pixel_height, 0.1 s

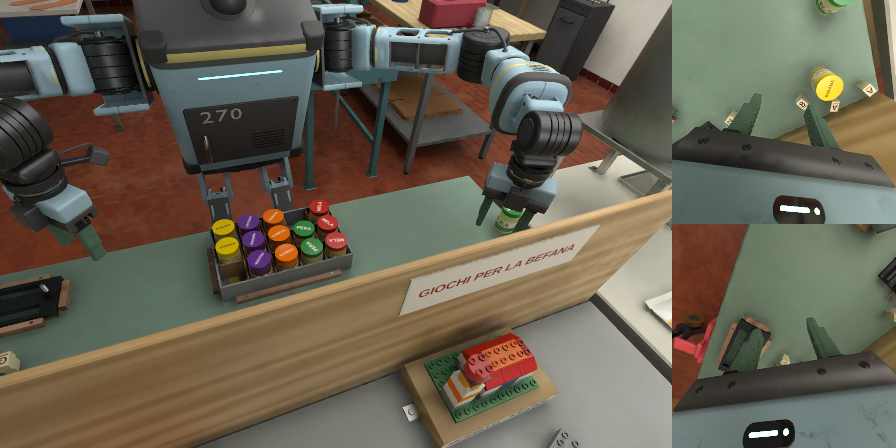R -396 476 394, 0 100 -1, 91 0 -41, 61. L 354 504 506, 0 100 0, 91 0 -42, 61. Base. Camera 631, 4 72 70, 100 -6 0

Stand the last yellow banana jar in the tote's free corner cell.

R080243155 L522229121500500499500
